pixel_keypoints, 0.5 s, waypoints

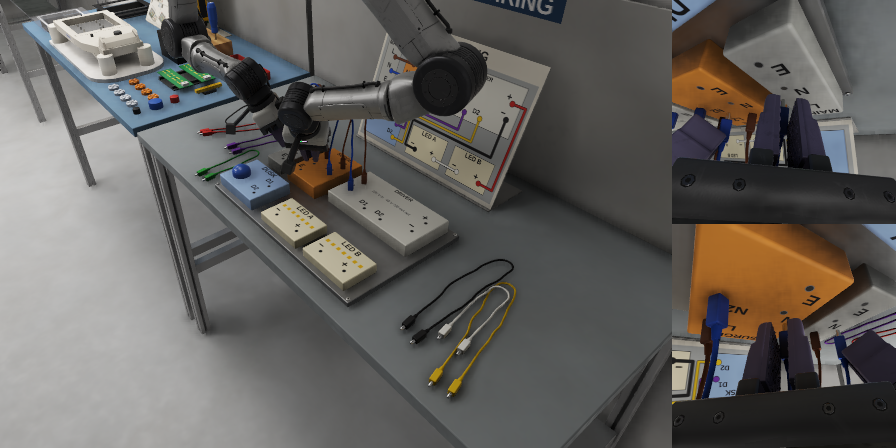R -56 -167 1223, 10 41 90, -98 -11 16, 11. L -120 -211 1287, 49 69 53, 2 -62 78, 11. Base. Camera 714, -1 -79 -62

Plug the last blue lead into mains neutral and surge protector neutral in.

R467349502479395502471393501 L423313502451370498450375505 B500500500
